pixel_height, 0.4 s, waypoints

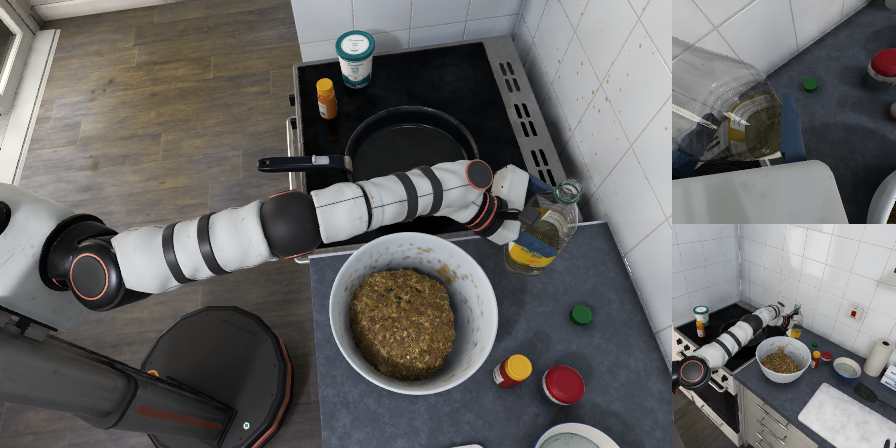R 289 722 316, 84 47 -28, -32 0 -95, 96. Camera 860, -8 88 46, 100 9 0

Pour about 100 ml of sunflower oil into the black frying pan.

R546247139
